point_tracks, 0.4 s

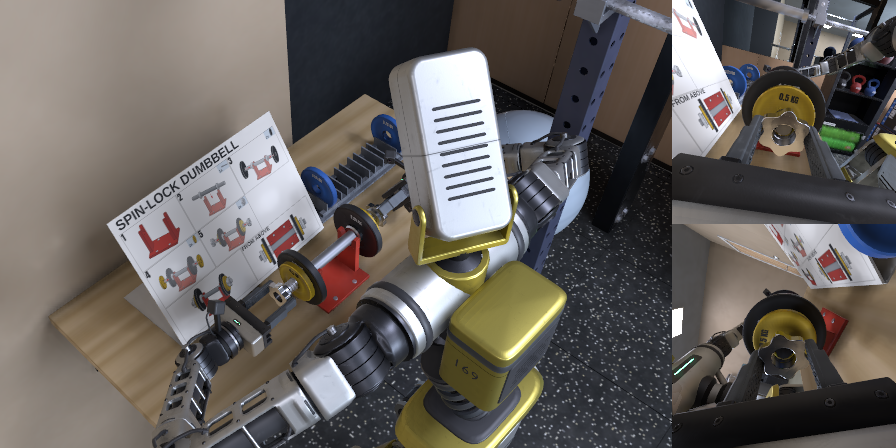R 89 -21 1538, -68 54 -49, -40 28 87, 51. L -111 139 1393, 68 -55 49, 74 50 -46, 51. Base. Camera 1228, 0 -67 -75
0: (411.3, 184.3, 1.597)
1: (383.8, 208.1, 1.507)
2: (368.9, 217.8, 1.569)
10: (232.1, 333.1, 1.335)
11: (291.0, 304.7, 1.377)
12: (265.7, 284.8, 1.409)
base: (0.000, 0.000, 0.000)

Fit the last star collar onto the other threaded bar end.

0: (410.8, 185.3, 1.596)
1: (374.5, 203.3, 1.517)
2: (377.3, 224.9, 1.556)
10: (233.6, 332.1, 1.336)
11: (288.1, 306.4, 1.400)
12: (271.1, 281.2, 1.389)
